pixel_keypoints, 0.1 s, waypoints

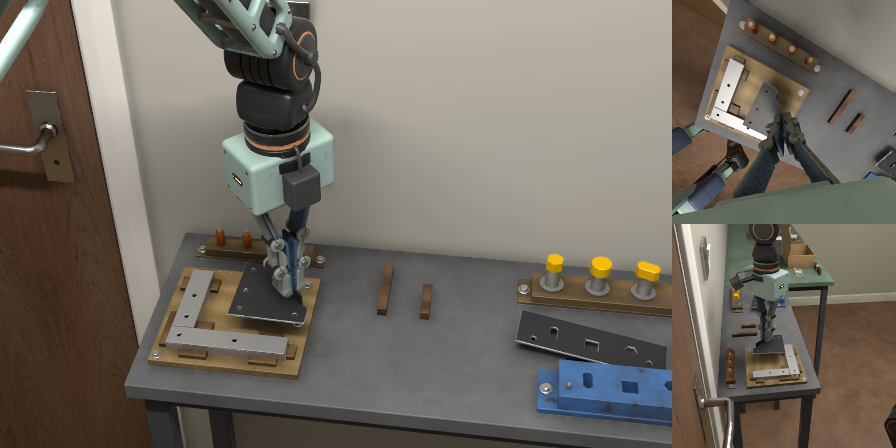R -52 55 1128, 3 76 64, 83 -38 41, 2. Camera 829, -2 -77 -64

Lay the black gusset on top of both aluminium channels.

R402456495404592495418582494
